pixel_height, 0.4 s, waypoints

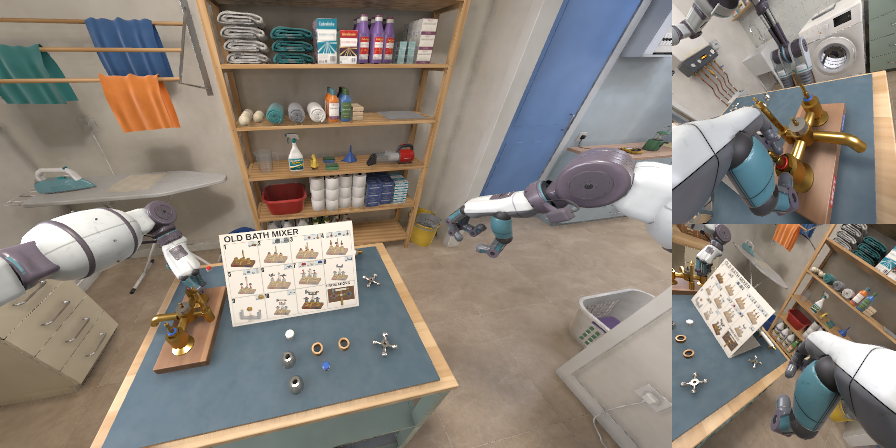R 334 376 423, -2 100 0, -60 -1 80, 18, tips 24 31 133, 26 85 135, 9 55 92. L -462 603 466, -1 100 -1, -81 0 59, 21, tips 25 -28 133, 25 -84 135, 9 -55 84. Base. Camera 709, 0 59 81, 100 0 0

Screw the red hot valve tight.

R468244333500500500501t500500499i500500500m500500500 L193287105501399500496t500497500i500501500m500500508 B500500500
